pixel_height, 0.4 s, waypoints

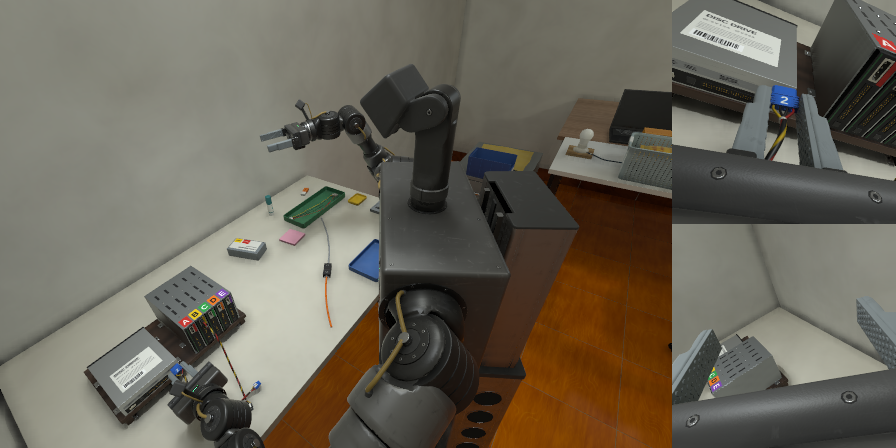R -239 384 984, -92 7 -38, -37 7 92, 110. L -419 720 427, -76 20 61, 60 -13 79, 22. Base. Camera 813, -4 59 81, 100 6 0

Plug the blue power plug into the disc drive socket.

R267142429 L179379053488500509478
